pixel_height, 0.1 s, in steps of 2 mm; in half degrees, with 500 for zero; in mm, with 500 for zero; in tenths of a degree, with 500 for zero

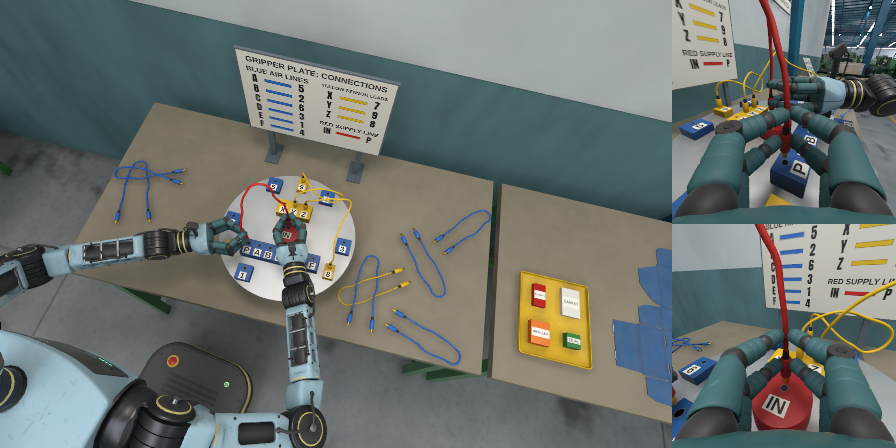R -69 972 448, -18 3 98, 98 0 18, 2, tips 19 -7 132, 19 12 132, -19 13 131, -19 -9 131. L -191 974 407, 98 2 19, 19 -4 -98, 0, tips 18 12 130, 19 -2 125, -19 -9 129, -19 14 131. Base. Camera 1939, 6 91 41, 100 -7 0

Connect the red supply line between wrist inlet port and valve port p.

R286222482501500500498t500526484i500464476m500465478r500533477 L240234481500500499500t500481490i500518489m500527484r500467480 B500500500
